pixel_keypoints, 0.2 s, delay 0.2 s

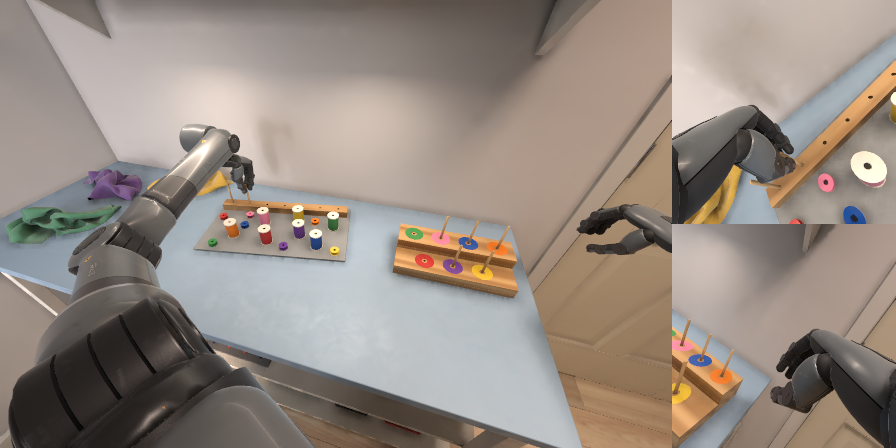R 526 28 540, -18 36 91, 7 -92 38, 23, tips 17 27 123, 25 66 125, 6 66 125, -14 67 121. L -289 -119 847, 0 77 64, -29 61 -74, 5, tips 17 -35 123, 24 -56 125, 6 -57 125, -13 -40 67. Base. Head 41 40. Camera 548, 0 -77 -64

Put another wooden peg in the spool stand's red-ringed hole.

R831484500756536498750503502t500500500i500500500m500500500r499500500 L401389496409444501411440492t500495500i500504499m500505499r500500500 B500500500 E500500
